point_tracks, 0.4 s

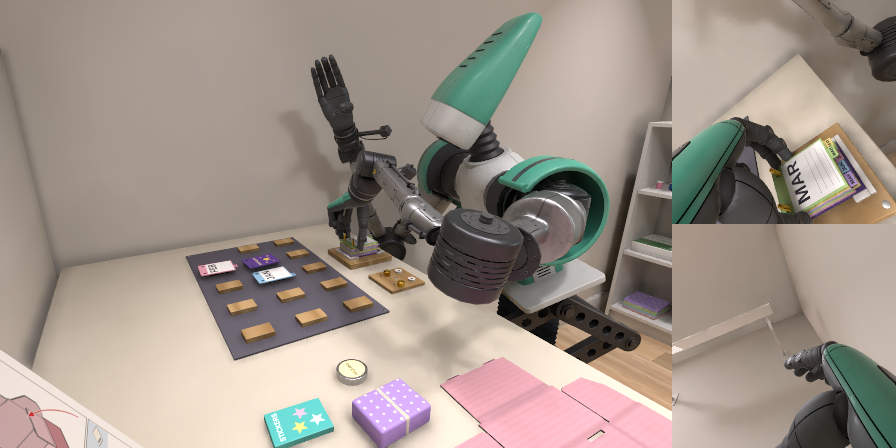R 0 -318 887, -15 -9 -98, -26 -96 13, 96, tips 15 -12 123, 21 106 124, 4 106 125, -13 107 122, -28 104 102. L 38 36 921, -1 94 33, 49 29 -82, 53, tips 16 -13 125, 24 -81 125, 6 -81 125, -10 -41 61, -21 -40 55. Base. Camera 362, -1 -95 -31
0: (342.3, 103.5, 1.005)
1: (342.0, 106.3, 0.880)
2: (328.5, 59.7, 0.895)
3: (0.015, -0.012, 0.123)
4: (0.021, 0.106, 0.124)
5: (0.004, 0.106, 0.125)
6: (-0.013, 0.107, 0.122)
7: (-0.028, 0.104, 0.102)
10: (352.3, 188.8, 0.881)
11: (359.6, 243.6, 0.891)
12: (343.3, 233.5, 0.951)
13: (0.016, -0.013, 0.125)
14: (0.024, -0.081, 0.125)
15: (0.006, -0.081, 0.125)
16: (-0.010, -0.041, 0.061)
17: (-0.021, -0.040, 0.055)
base: (0.000, 0.000, 0.000)

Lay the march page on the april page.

0: (342.4, 103.5, 1.005)
1: (342.0, 106.3, 0.880)
2: (328.6, 59.6, 0.895)
10: (352.6, 189.0, 0.882)
11: (360.2, 243.9, 0.891)
12: (343.4, 233.5, 0.952)
13: (0.016, -0.011, 0.125)
14: (0.024, -0.082, 0.126)
15: (0.006, -0.082, 0.125)
